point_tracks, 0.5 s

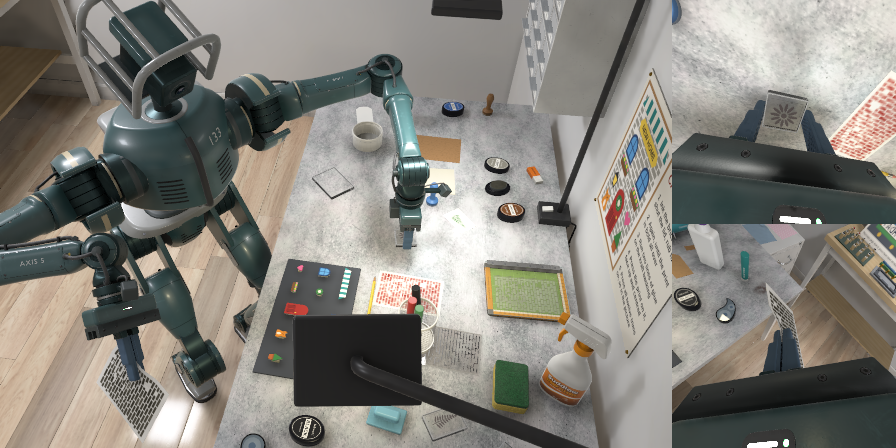R -332 247 955, 26 96 -4, -64 14 -75, 0. L 173 28 1414, 2 69 73, 0 73 -69, 51. Base. Camera 1086, -2 -68 -73
0: (117.3, 301.5, 0.960)
1: (140.7, 369.4, 0.963)
2: (129.7, 373.5, 0.948)
10: (408.6, 199.6, 1.327)
11: (406.4, 245.3, 1.389)
12: (403.9, 223.9, 1.438)
base: (0.000, 0.000, 0.000)

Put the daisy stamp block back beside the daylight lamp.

0: (117.4, 301.4, 0.960)
1: (140.8, 369.3, 0.963)
2: (129.7, 373.5, 0.947)
10: (408.1, 203.5, 1.337)
11: (405.8, 247.3, 1.403)
12: (403.6, 228.8, 1.445)
